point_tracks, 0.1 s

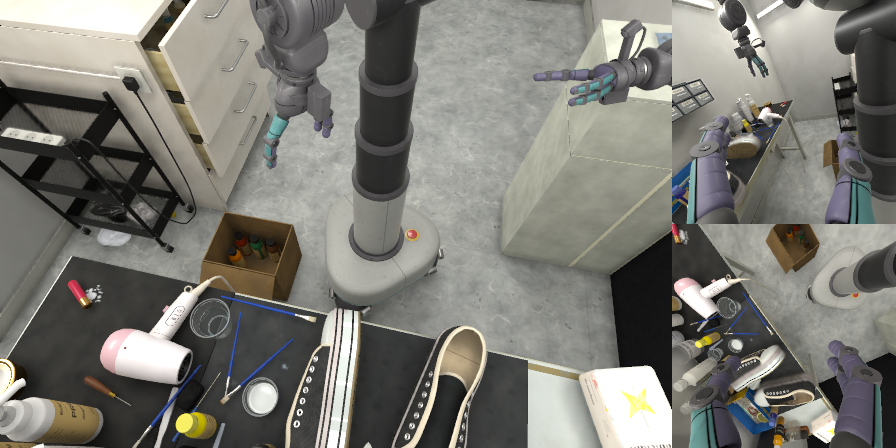R -46 -98 479, -8 54 84, 70 -57 43, 72, tips 0 -42 96, 8 41 97, -8 41 97. L 310 -193 549, -99 16 5, -5 -56 83, 83, tips 0 50 96, 8 -49 97, -8 -49 97. Camera 689, -5 -51 -86
0: (296.8, 53.9, 0.378)
1: (267.9, 161.3, 0.459)
2: (323.7, 124.8, 0.499)
3: (0.000, -0.042, 0.096)
4: (0.008, 0.041, 0.097)
5: (-0.008, 0.041, 0.097)
10: (644.8, 69.4, 0.543)
11: (539.2, 75.5, 0.592)
12: (577.5, 95.3, 0.506)
13: (0.000, 0.050, 0.096)
14: (0.008, -0.049, 0.097)
15: (-0.008, -0.049, 0.097)

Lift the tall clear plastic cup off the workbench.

0: (295.1, 71.6, 0.395)
1: (265.8, 173.9, 0.470)
2: (308.9, 138.6, 0.515)
3: (0.000, -0.043, 0.096)
4: (0.008, 0.040, 0.097)
5: (-0.008, 0.040, 0.097)
10: (644.8, 69.4, 0.543)
11: (539.1, 75.5, 0.592)
12: (577.4, 95.3, 0.506)
